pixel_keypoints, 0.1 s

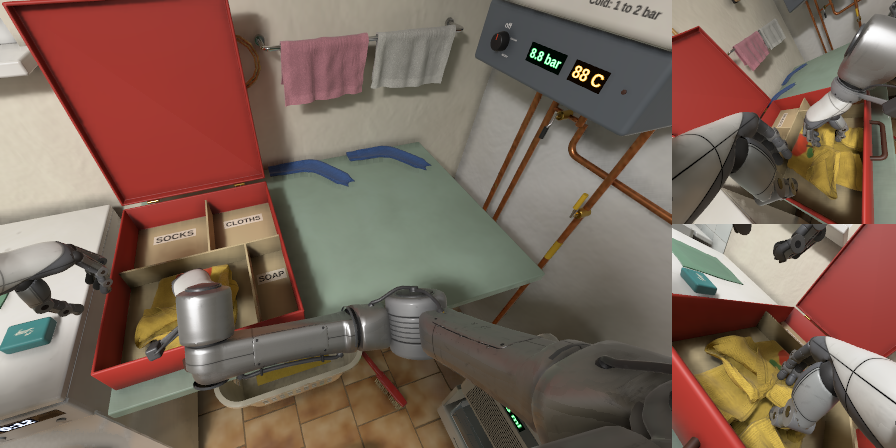R -290 180 659, -10 58 81, -59 -69 42, 40, tips 14 23 134, 25 79 135, 7 79 135, -11 80 131. L -413 120 515, 4 64 77, -44 70 -56, 28, tips 15 -28 134, 25 -73 135, 6 -72 135, -11 -73 131. Base. Head -12 46. Camera 648, 0 -69 -72

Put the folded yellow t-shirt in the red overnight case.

R348590502t500500500i500500500m500500500r500500500 L196546500241622503265591497t500500500i500500500m500499500r500500500 B500500500
